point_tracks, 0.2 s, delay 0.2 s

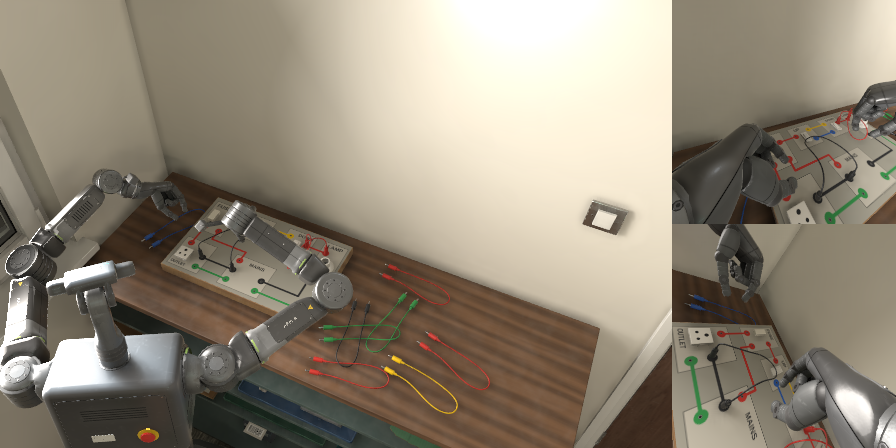R -274 28 1804, 4 62 79, -21 -76 61, 11, tips 15 28 124, 15 65 126, 6 44 74, -10 40 66, -21 39 60. L -468 -36 1860, 54 77 34, -56 62 -54, 12, tips 15 -28 125, 15 -65 126, 7 -44 74, -10 -40 66, -22 -39 60. Base. Camera 2364, 2 -68 -74
0: (233.1, 206.1, 1.709)
1: (240.7, 236.8, 1.794)
2: (239.5, 228.5, 1.813)
3: (0.015, 0.028, 0.124)
4: (0.015, 0.065, 0.126)
5: (0.006, 0.044, 0.074)
6: (-0.010, 0.040, 0.066)
7: (-0.021, 0.039, 0.060)
10: (152.6, 178.7, 1.819)
11: (174.4, 214.1, 1.851)
12: (181.8, 207.6, 1.868)
13: (0.015, -0.028, 0.125)
14: (0.015, -0.065, 0.126)
15: (0.007, -0.044, 0.074)
16: (-0.010, -0.040, 0.066)
17: (-0.022, -0.039, 0.060)
base: (0.000, 0.000, 0.000)

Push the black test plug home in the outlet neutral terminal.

0: (232.7, 205.8, 1.711)
1: (240.4, 236.6, 1.796)
2: (239.1, 228.1, 1.815)
3: (0.015, 0.028, 0.125)
5: (0.006, 0.044, 0.073)
6: (-0.010, 0.040, 0.065)
7: (-0.022, 0.039, 0.060)
10: (152.3, 178.6, 1.821)
11: (174.2, 213.9, 1.853)
12: (181.5, 207.5, 1.870)
15: (0.006, -0.043, 0.074)
16: (-0.010, -0.041, 0.065)
17: (-0.021, -0.039, 0.060)
base: (0.004, -0.003, 0.171)
